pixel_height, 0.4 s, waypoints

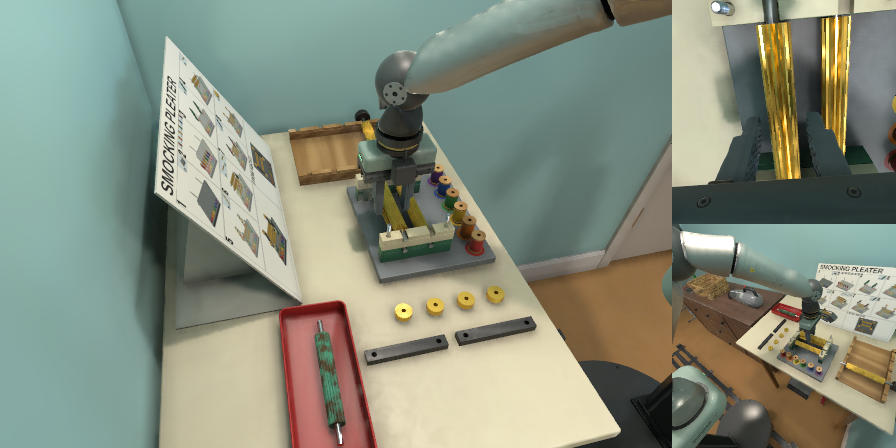R 87 537 582, 0 100 0, 98 0 22, 35. Camera 612, -1 71 71, 100 1 0

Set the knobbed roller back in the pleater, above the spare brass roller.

R392174127
